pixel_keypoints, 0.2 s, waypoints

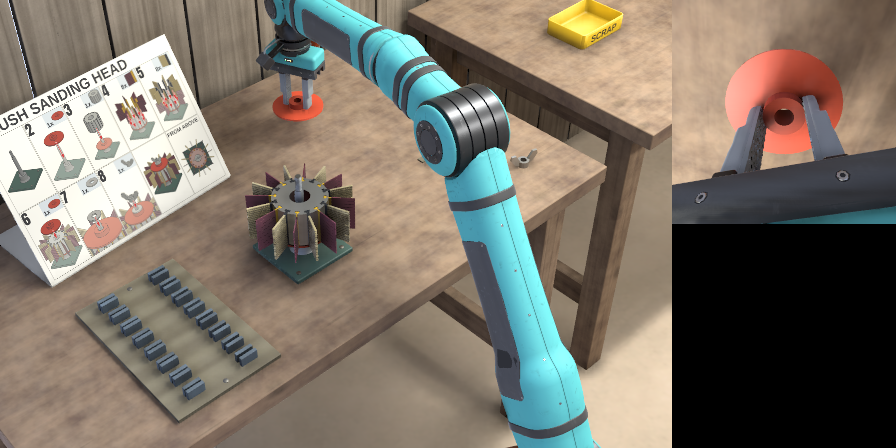R -78 -252 2049, 3 76 65, -90 -26 35, 35. Camera 2025, -3 -76 -65

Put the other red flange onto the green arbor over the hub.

R456235457471319459450311458
